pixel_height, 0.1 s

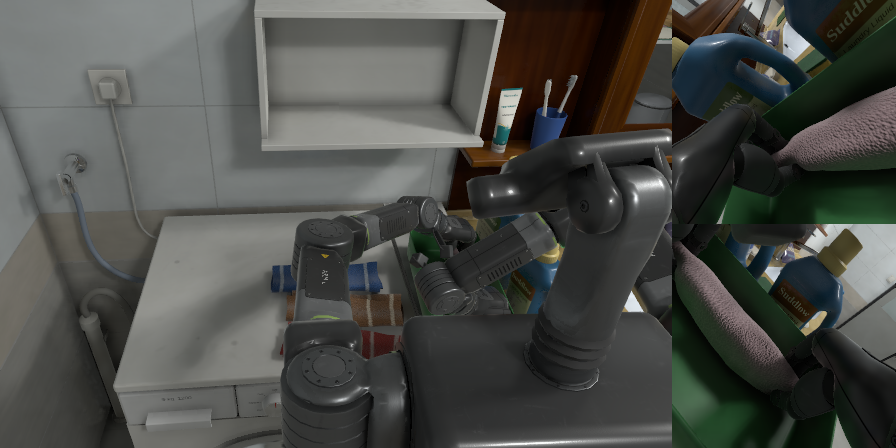R 323 757 723, 20 98 9, 89 -22 41, 8, tips 13 32 125, 22 56 126, 4 53 127, -13 48 122, -27 49 109. L 312 753 940, 12 96 24, -93 20 -31, 5, tips 22 -31 125, 21 -53 126, 4 -49 126, -13 -47 121, -28 -49 109. Base. Camera 786, 2 58 82, 100 -3 0

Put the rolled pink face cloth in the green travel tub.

R484324030500500500493t504518495i499491497m501493497r500500500l500500500 L457255035500500500496t494483494i499511496m500504497r500500500l500500500 B500500500
